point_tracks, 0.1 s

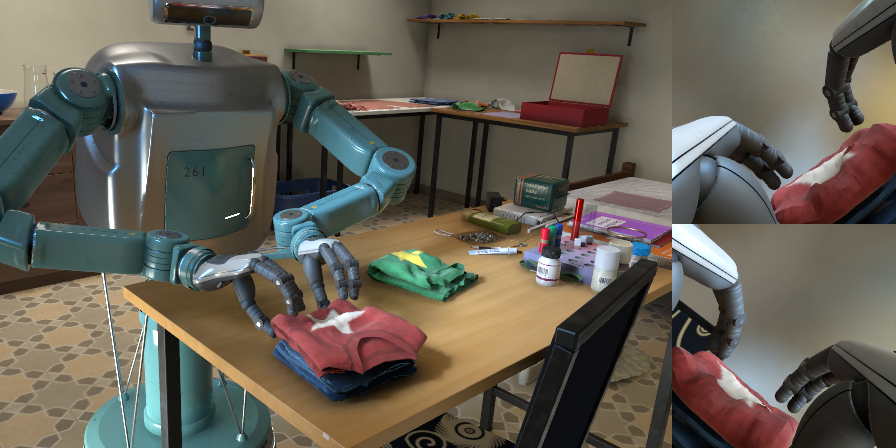R -76 131 897, 63 76 -17, 54 -58 -61, 53, tips 15 13 124, 21 81 125, 4 82 125. L 1 118 957, 26 83 -49, -38 56 74, 53, tips 16 -13 125, 21 -81 126, 4 -81 126. Base. Camera 440, 4 -96 -28
0: (230.7, 250.7, 0.918)
1: (269.1, 328.3, 0.919)
2: (294.3, 302.7, 0.875)
3: (0.015, 0.013, 0.124)
4: (0.021, 0.081, 0.125)
5: (0.004, 0.082, 0.125)
10: (316.2, 234.3, 1.015)
11: (326.8, 312.1, 0.984)
12: (345.4, 289.6, 0.930)
13: (0.016, -0.013, 0.125)
14: (0.021, -0.081, 0.126)
15: (0.004, -0.081, 0.126)
base: (0.000, 0.000, 0.000)

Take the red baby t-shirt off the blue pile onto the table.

0: (230.9, 250.2, 0.917)
1: (270.6, 326.5, 0.916)
2: (293.2, 303.6, 0.876)
3: (0.015, 0.018, 0.124)
4: (0.021, 0.077, 0.125)
5: (0.004, 0.079, 0.125)
10: (316.2, 233.4, 1.014)
11: (327.9, 310.0, 0.979)
12: (344.3, 290.0, 0.932)
13: (0.016, -0.019, 0.124)
14: (0.021, -0.076, 0.125)
15: (0.004, -0.078, 0.125)
